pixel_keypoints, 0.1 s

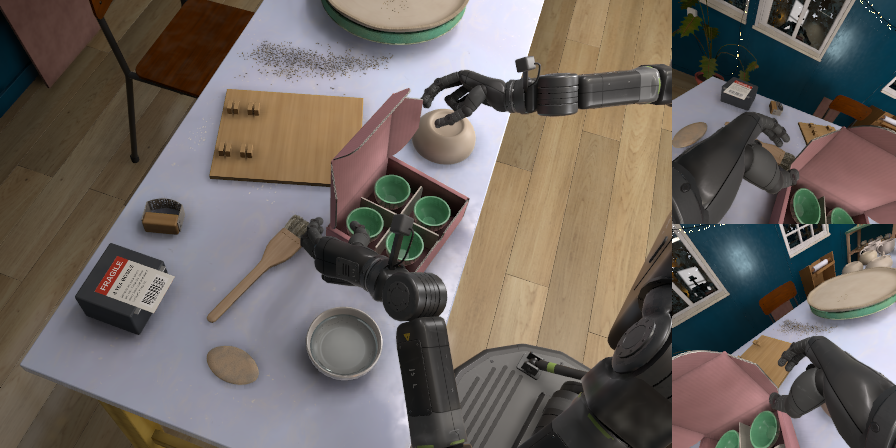R 187 -214 1264, -83 51 24, -32 -78 54, 42, tips 15 18 124, 24 76 125, 6 76 126, -10 40 66, -21 39 60. L 1 5 1112, -3 -44 90, 100 -1 3, 43, tips 15 -18 124, 23 -76 125, 6 -76 126, -10 -40 66, -21 -39 60. Base. Camera 1114, 4 -55 -83

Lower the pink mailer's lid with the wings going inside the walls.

R645265510604344501585310502t500500500i500500500m500500500r500500500l500500499 L485553503515504499475497505t500500500i500500500m500500500r500500500l501500499 B500500500
